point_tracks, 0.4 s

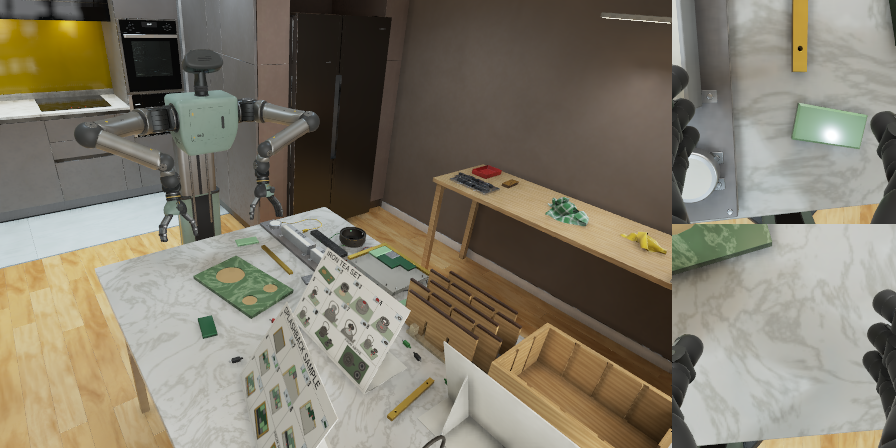R -651 46 1777, 13 99 10, -77 16 -61, 114, tips 0 -67 145, 23 65 146, 0 65 147, -23 65 146. L -331 -42 2011, 8 99 8, -83 11 -54, 122, tips 0 71 145, 23 -69 146, 0 -69 147, -23 -69 147. Base. Camera 1080, 7 -88 -47
0: (174.0, 205.6, 1.765)
1: (194.5, 231.3, 1.818)
2: (162.4, 237.1, 1.736)
3: (0.000, -0.067, 0.145)
4: (0.023, 0.065, 0.146)
5: (0.000, 0.065, 0.147)
6: (-0.023, 0.065, 0.146)
10: (262.6, 188.6, 2.002)
11: (250.8, 215.5, 1.973)
12: (278.5, 212.6, 2.050)
13: (0.000, 0.071, 0.145)
14: (0.023, -0.069, 0.146)
15: (0.000, -0.069, 0.147)
16: (-0.023, -0.069, 0.147)
base: (0.000, 0.000, 0.000)

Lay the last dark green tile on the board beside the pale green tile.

0: (173.9, 205.6, 1.765)
1: (194.4, 231.3, 1.818)
2: (162.5, 237.1, 1.736)
3: (0.000, -0.066, 0.145)
6: (-0.023, 0.065, 0.147)
10: (252.7, 198.8, 1.995)
11: (238.6, 225.0, 1.967)
12: (267.6, 223.8, 2.037)
13: (0.000, 0.070, 0.145)
15: (0.000, -0.069, 0.146)
16: (-0.023, -0.068, 0.146)
